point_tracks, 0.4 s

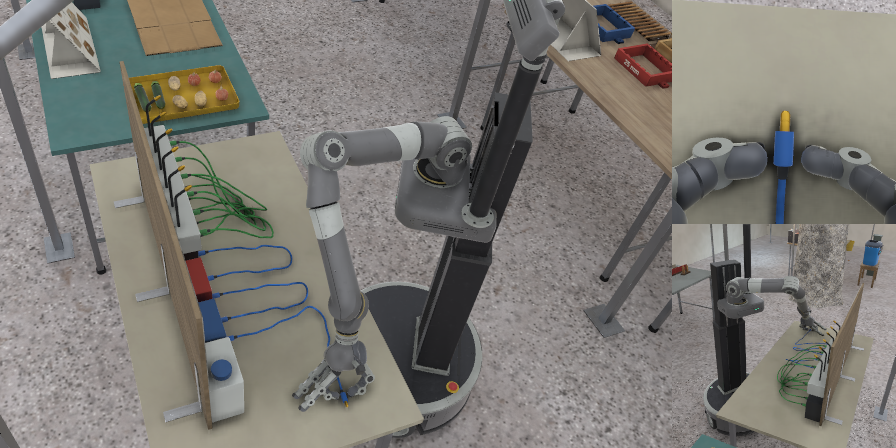R 21 469 1821, -4 94 34, -94 8 -34, 25, tips 0 -25 156, 30 125 157, 0 23 160, -30 123 158. Base. Camera 2454, 9 -68 -73
0: (344.7, 357.0, 1.781)
1: (350.3, 394.1, 1.829)
2: (334.9, 396.9, 1.813)
3: (0.000, -0.025, 0.156)
4: (0.030, 0.125, 0.157)
5: (0.000, 0.023, 0.160)
6: (-0.030, 0.123, 0.158)
base: (0.000, 0.000, 0.000)

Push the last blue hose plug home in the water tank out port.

0: (344.1, 358.1, 1.784)
1: (348.0, 395.4, 1.831)
2: (335.6, 397.6, 1.818)
3: (0.000, -0.022, 0.158)
4: (0.030, 0.126, 0.157)
5: (0.000, 0.017, 0.160)
6: (-0.030, 0.125, 0.157)
